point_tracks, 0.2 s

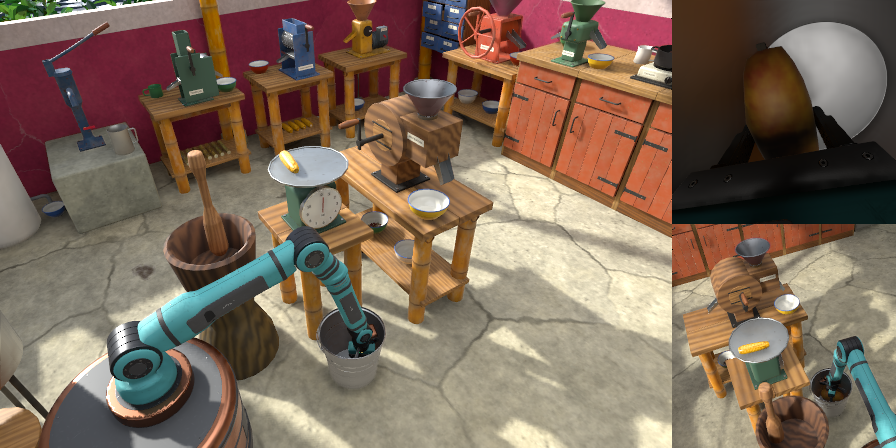R 120 606 1938, 10 78 62, -99 2 14, 76. Camera 1705, -4 -80 -60
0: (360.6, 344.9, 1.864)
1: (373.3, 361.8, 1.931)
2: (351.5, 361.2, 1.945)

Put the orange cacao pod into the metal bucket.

0: (360.7, 346.8, 1.870)
1: (374.7, 363.5, 1.938)
2: (350.2, 362.7, 1.953)
